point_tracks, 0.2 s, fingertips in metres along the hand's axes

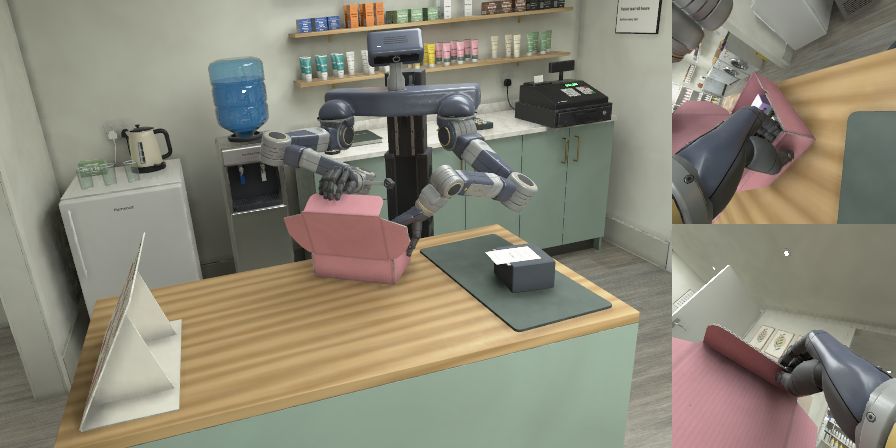R 1 -68 1455, -32 69 -65, -21 -72 -66, 0, tips 15 41 124, 21 52 125, 2 52 125, -12 52 122, -28 53 110. L 195 77 1579, -4 99 15, 87 11 -49, 3, tips 15 -37 124, 20 -55 125, 3 -54 125, -12 -52 122, -27 -52 110. Base. Camera 1555, -8 -93 -35
0: (349.4, 168.3, 1.534)
1: (336.2, 199.9, 1.462)
2: (334.7, 194.1, 1.449)
3 thumb: (0.015, 0.041, 0.124)
4 index: (0.021, 0.052, 0.125)
5 middle: (0.002, 0.052, 0.125)
6 ring: (-0.012, 0.052, 0.122)
7 little: (-0.028, 0.053, 0.110)
10: (406.5, 208.3, 1.561)
11: (407.9, 250.9, 1.574)
12: (400.4, 249.8, 1.585)
13 thumb: (0.015, -0.037, 0.124)
14 index: (0.020, -0.055, 0.125)
15 middle: (0.003, -0.054, 0.125)
16 ring: (-0.012, -0.052, 0.122)
17 little: (-0.027, -0.052, 0.110)
base: (0.000, 0.000, 0.000)

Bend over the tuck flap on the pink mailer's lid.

0: (349.6, 183.4, 1.544)
1: (334.8, 210.0, 1.459)
2: (333.5, 203.5, 1.449)
3 thumb: (0.020, 0.078, 0.103)
4 index: (0.019, 0.033, 0.115)
5 middle: (0.005, 0.040, 0.119)
6 ring: (-0.012, 0.045, 0.119)
7 little: (-0.027, 0.047, 0.108)
10: (406.5, 208.4, 1.561)
11: (407.4, 251.0, 1.574)
12: (400.8, 250.1, 1.584)
13 thumb: (0.020, -0.076, 0.102)
14 index: (0.020, -0.033, 0.114)
15 middle: (0.005, -0.044, 0.119)
16 ring: (-0.011, -0.044, 0.118)
